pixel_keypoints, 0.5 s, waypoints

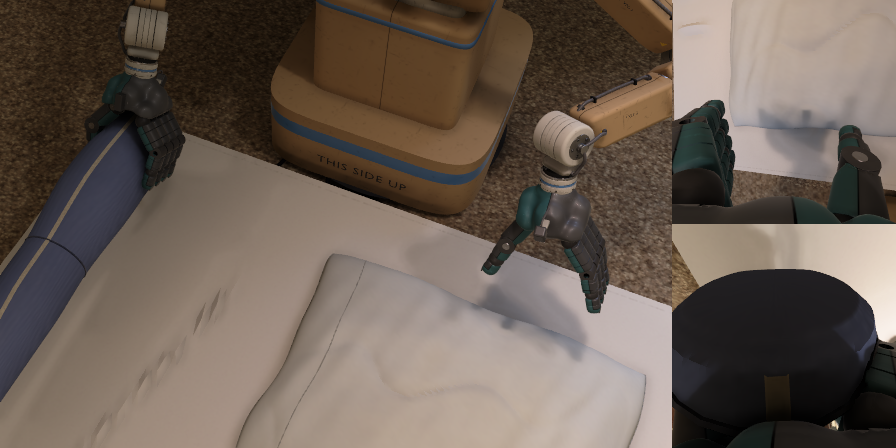R -406 -122 1789, -22 90 39, 94 30 -16, 110, tips 0 -70 181, 43 66 183, 14 66 183, -14 66 183, -43 66 183. L 366 89 1605, 1 85 53, -92 -20 34, 156, tips 0 97 180, 43 -93 183, 14 -93 183, -14 -93 183, -43 -93 183. Camera 1673, 5 -57 -82

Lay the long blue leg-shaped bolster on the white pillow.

R327324456294410450353424459t500531500i500482500m500482500r500482500l500482500 L714487500
